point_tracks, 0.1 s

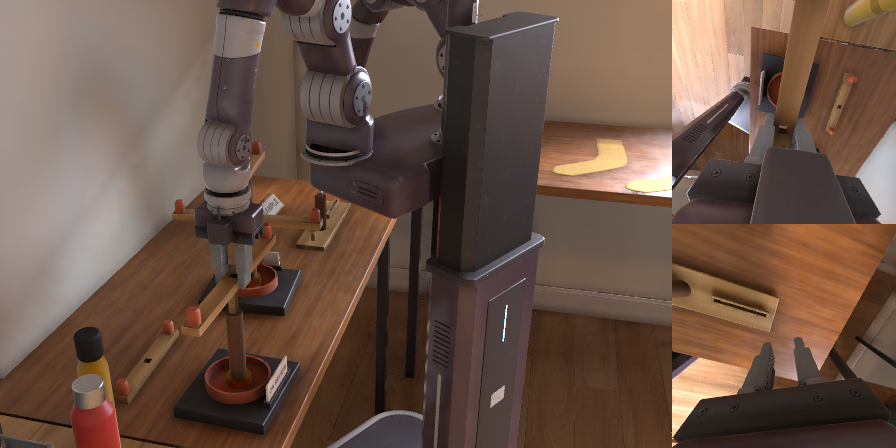R 29 -149 2059, 1 90 44, -23 -42 88, 30. L -163 82 1261, 0 90 45, -96 -13 26, 28. Base. Camera 856, -1 -90 -43
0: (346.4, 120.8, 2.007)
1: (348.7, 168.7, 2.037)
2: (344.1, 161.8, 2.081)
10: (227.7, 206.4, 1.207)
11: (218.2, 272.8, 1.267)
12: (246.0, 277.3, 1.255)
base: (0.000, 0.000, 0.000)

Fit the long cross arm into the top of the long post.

0: (346.2, 120.8, 2.007)
1: (348.6, 168.8, 2.037)
2: (344.0, 161.8, 2.081)
10: (231.1, 214.0, 1.208)
11: (225.0, 280.8, 1.266)
12: (246.9, 284.2, 1.256)
